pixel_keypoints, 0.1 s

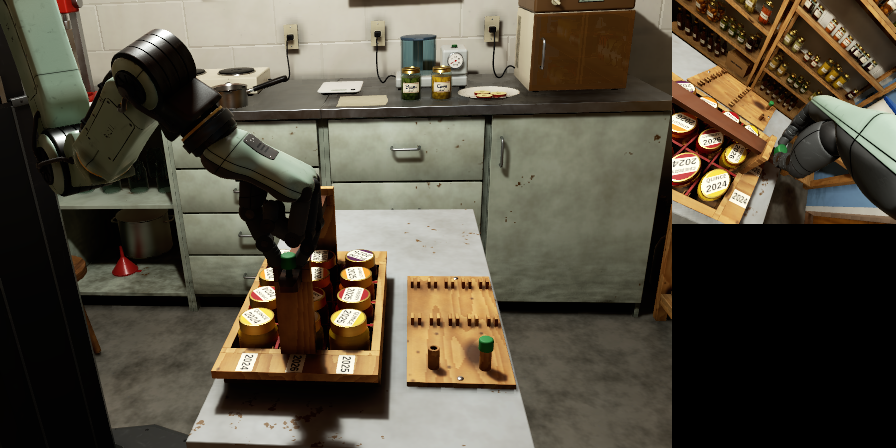R -61 37 769, 5 92 38, 99 -1 -12, 2, tips 20 42 148, 23 73 150, 8 54 76, -14 51 67. Base. Camera 531, -5 -92 -38

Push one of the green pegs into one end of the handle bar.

R441404500443543500457543500i500500500m500499500r500499500 B500500500
